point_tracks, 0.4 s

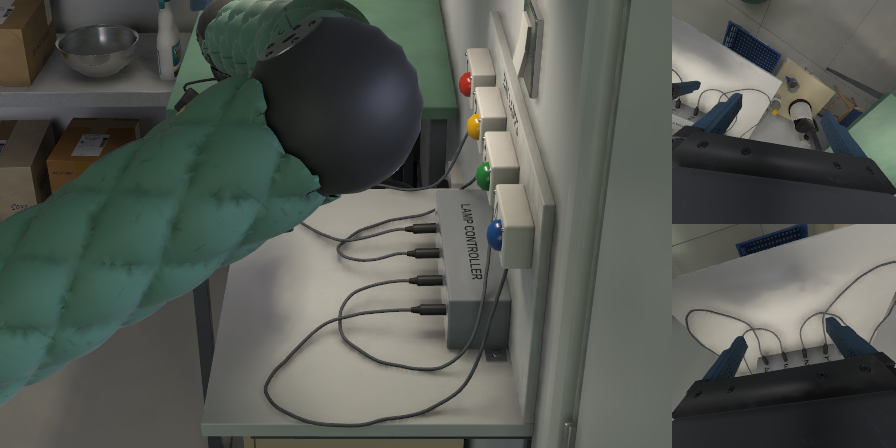R -59 -33 1321, 23 83 51, 2 -52 85, 110. L -168 -270 1455, 1 86 52, -29 -49 82, 110. Camera 789, -2 -85 -52
0: (257.7, 104.8, 1.261)
1: (281.3, 223.7, 1.266)
2: (287.7, 168.3, 1.377)
10: (198.4, -76.3, 1.393)
11: (196.1, -0.9, 1.509)
12: (215.8, 33.2, 1.402)

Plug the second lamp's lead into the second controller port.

0: (252.4, 104.1, 1.259)
1: (274.7, 223.4, 1.264)
2: (281.9, 167.9, 1.375)
10: (199.3, -75.9, 1.393)
11: (196.8, -0.7, 1.509)
12: (216.5, 33.5, 1.402)
